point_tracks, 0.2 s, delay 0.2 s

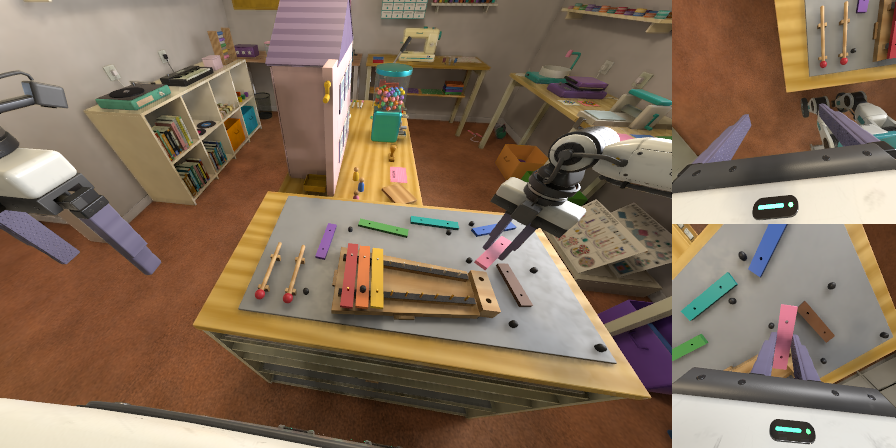R 387 61 539, 0 69 73, 60 58 -55, 27. L -340 51 330, 0 69 73, 99 10 -9, 128. Base. Head 8 47. Camera 533, 0 -69 -73
0: (526.4, 212.2, 0.452)
1: (486.1, 242.1, 0.552)
2: (505.4, 254.5, 0.527)
10: (22.2, 193.6, 0.243)
11: (150.6, 263.0, 0.324)
12: (60.5, 251.9, 0.337)
base: (0.000, 0.000, 0.000)
head: (0.133, 0.813)

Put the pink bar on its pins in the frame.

0: (508.5, 221.8, 0.434)
1: (475.1, 255.3, 0.525)
2: (484.3, 259.4, 0.517)
